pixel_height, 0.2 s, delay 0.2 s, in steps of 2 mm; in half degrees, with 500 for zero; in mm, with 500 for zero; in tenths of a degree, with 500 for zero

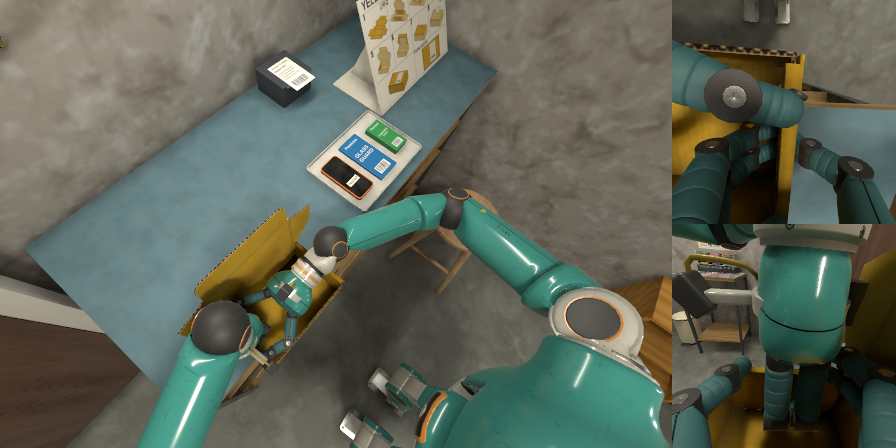R -96 619 46, -63 26 -73, -77 -12 62, 65, tips 0 -41 145, 12 41 147, -12 42 146. L -106 674 43, -1 100 -2, -63 -2 -78, 5, tips 0 10 143, 12 -12 145, -12 -12 145. Base. Camera 1552, 10 90 42, 99 -11 0

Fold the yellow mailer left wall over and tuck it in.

R256327474504500499502t500498501i500500500m500499500 L246343438500500500495t500489495i500507497m500508497 B500500500
